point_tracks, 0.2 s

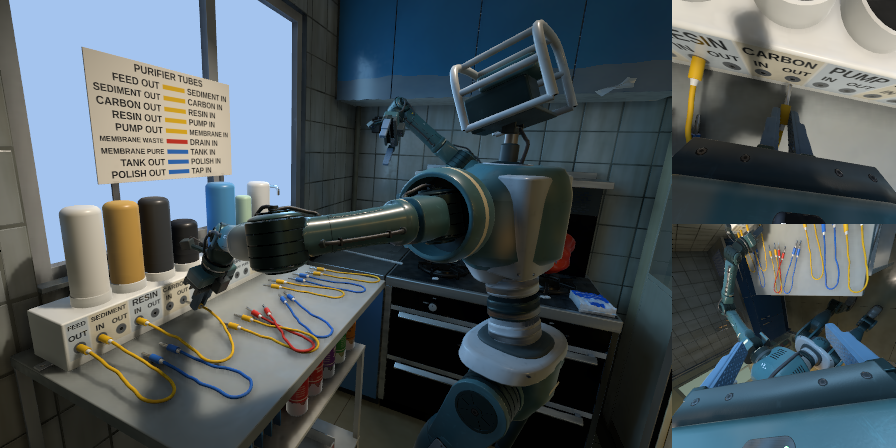R 159 -245 1090, -31 81 -50, 20 57 80, 110. L -341 195 830, -48 78 40, 45 -18 88, 12. Base. Camera 431, 4 -98 -22
0: (392.0, 123.5, 1.150)
1: (382.0, 132.1, 1.038)
2: (385.3, 162.1, 1.142)
10: (213.7, 266.3, 0.782)
11: (202.8, 299.1, 0.844)
12: (192.2, 304.1, 0.816)
base: (0.000, 0.000, 0.000)

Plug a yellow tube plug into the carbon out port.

0: (391.9, 123.5, 1.150)
1: (382.0, 132.1, 1.038)
2: (385.3, 162.1, 1.142)
10: (214.1, 265.7, 0.784)
11: (201.3, 299.6, 0.840)
12: (194.9, 302.8, 0.823)
